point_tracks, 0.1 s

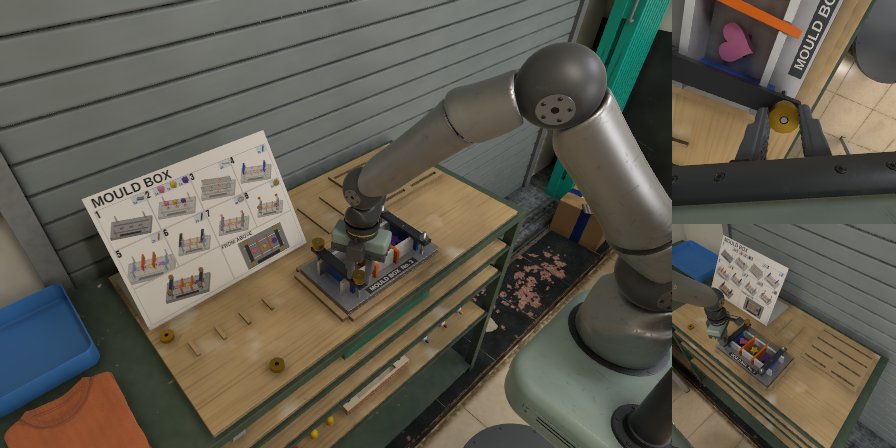R 50 106 963, 0 76 64, 93 23 -27, 27. Camera 807, 0 -77 -64
0: (360.6, 230.4, 0.886)
1: (347.9, 270.3, 0.970)
2: (369.1, 276.1, 0.957)

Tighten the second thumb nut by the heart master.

0: (360.6, 230.3, 0.886)
1: (351.9, 267.8, 0.975)
2: (365.2, 278.6, 0.951)
